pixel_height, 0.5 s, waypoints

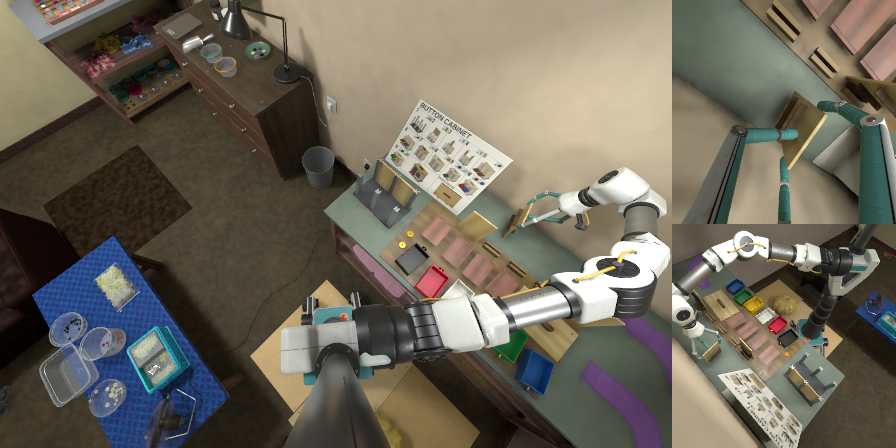R 744 898 358, -8 100 5, -81 -9 58, 84, tips 0 17 189, 54 32 200, -55 33 200. Base. Camera 1032, -1 93 36, 100 1 0

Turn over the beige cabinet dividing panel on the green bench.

R535221132501499501485t500500500i492498500m510498500 B500500500
